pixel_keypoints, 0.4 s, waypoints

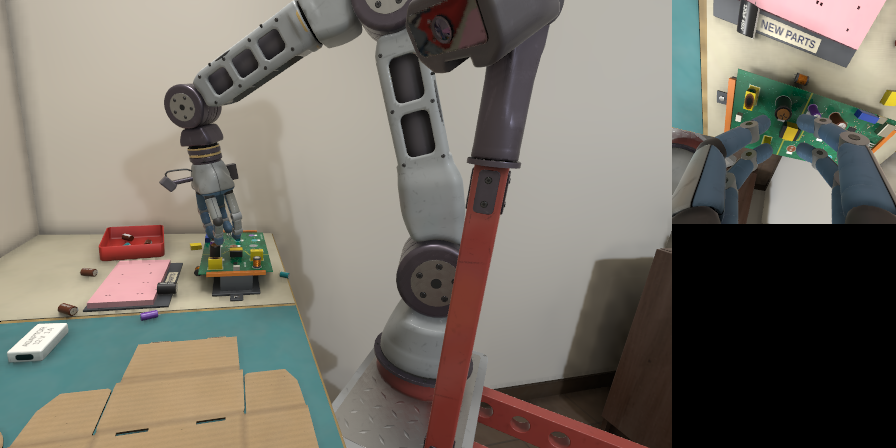R -233 17 744, 9 92 37, -58 -25 78, 28, tips 19 -22 147, 18 22 146, -18 22 146, -18 -22 146. Base. Camera 1129, 8 -96 -26

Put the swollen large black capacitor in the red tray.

R373444507391533503382521510t500501500i500500500m500499500r500501500 B500500500
